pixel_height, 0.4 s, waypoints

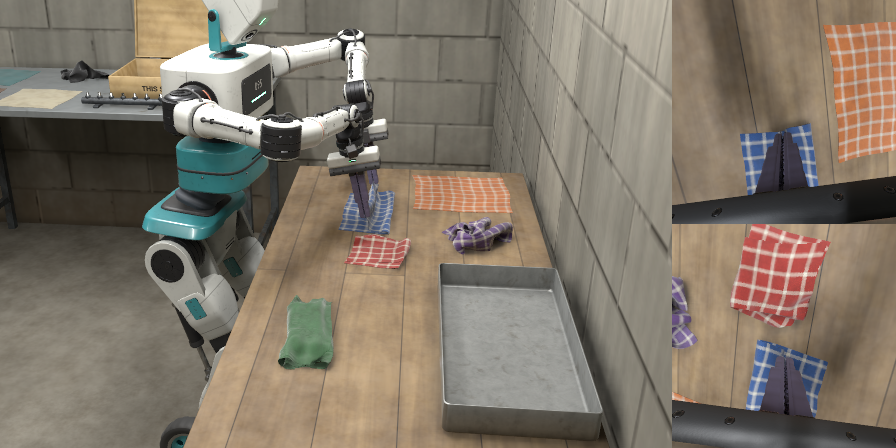R 75 823 1913, 20 98 -2, -97 21 10, 2. L 108 823 2151, 20 98 -2, 97 -20 -10, 2. Base. Camera 876, 0 41 91, 100 0 0

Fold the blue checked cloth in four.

R357218032501500506498 L367184032500500505498 B500500500
